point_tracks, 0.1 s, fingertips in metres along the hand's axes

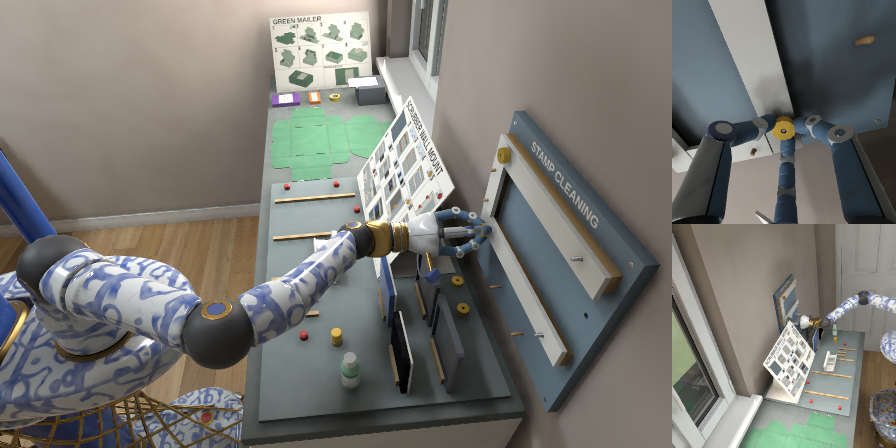R 285 12 828, 100 -8 3, -3 5 100, 19, tips 0 -18 145, 12 13 146, -12 12 145. Base. Camera 801, -4 -74 -67
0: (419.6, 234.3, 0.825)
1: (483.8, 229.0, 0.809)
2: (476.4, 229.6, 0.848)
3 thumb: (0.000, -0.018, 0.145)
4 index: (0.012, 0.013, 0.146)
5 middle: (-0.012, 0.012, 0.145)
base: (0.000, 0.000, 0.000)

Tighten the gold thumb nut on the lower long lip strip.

0: (419.1, 234.8, 0.824)
1: (481.8, 229.1, 0.816)
2: (476.9, 229.7, 0.841)
3 thumb: (0.000, -0.016, 0.144)
4 index: (0.008, 0.011, 0.144)
5 middle: (-0.009, 0.009, 0.144)
